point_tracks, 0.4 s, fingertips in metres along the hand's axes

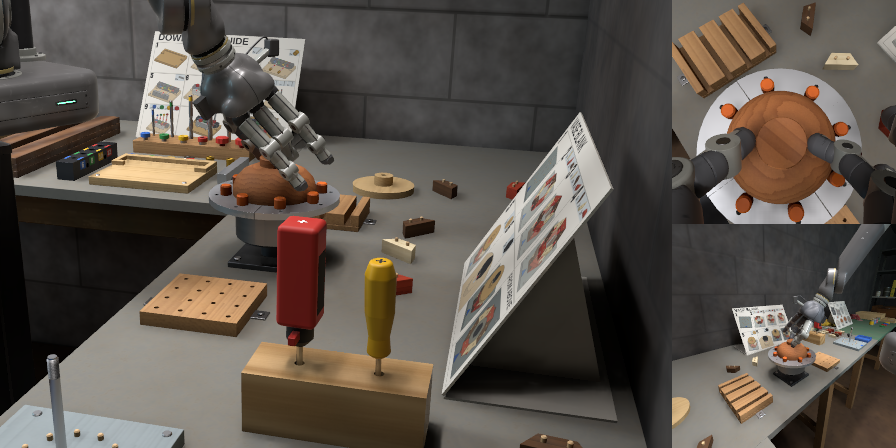R -99 -111 1230, 40 69 60, 63 27 -73, 47, tips 0 -39 176, 30 95 176, 0 32 176, -30 100 175. Camera 478, 3 -94 -33
0: (235.6, 91.9, 1.158)
1: (259.9, 148.4, 1.255)
2: (284.3, 157.0, 1.206)
3 thumb: (0.000, -0.039, 0.176)
4 index: (0.030, 0.095, 0.176)
5 middle: (0.000, 0.032, 0.176)
6 ring: (-0.030, 0.100, 0.175)

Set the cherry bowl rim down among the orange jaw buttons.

0: (235.8, 93.0, 1.159)
1: (256.5, 148.1, 1.262)
2: (287.8, 159.4, 1.200)
3 thumb: (0.000, -0.045, 0.176)
4 index: (0.030, 0.121, 0.160)
5 middle: (0.000, 0.044, 0.178)
6 ring: (-0.030, 0.122, 0.159)
